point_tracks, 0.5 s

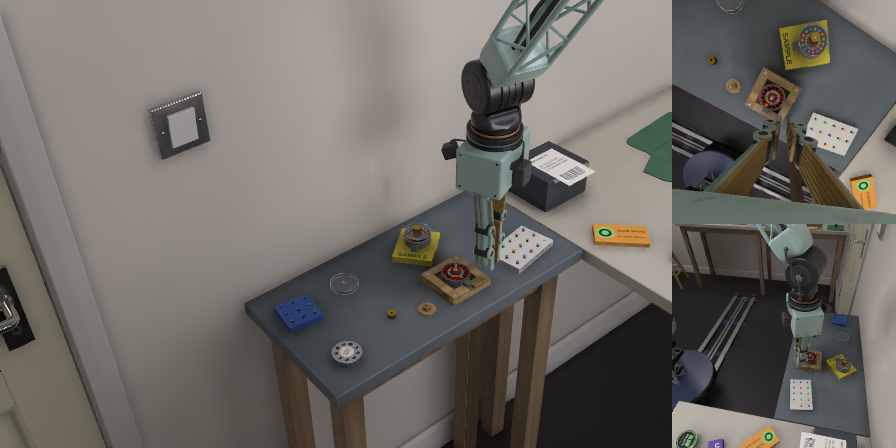R 271 53 1442, 7 80 60, 54 -53 65, 12. Camera 990, -7 -80 -60
0: (489.9, 197.5, 1.371)
1: (483.0, 257.6, 1.432)
2: (490.5, 247.6, 1.453)

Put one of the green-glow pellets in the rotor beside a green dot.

0: (538.5, 175.7, 1.415)
1: (531.1, 235.3, 1.475)
2: (535.0, 225.2, 1.498)
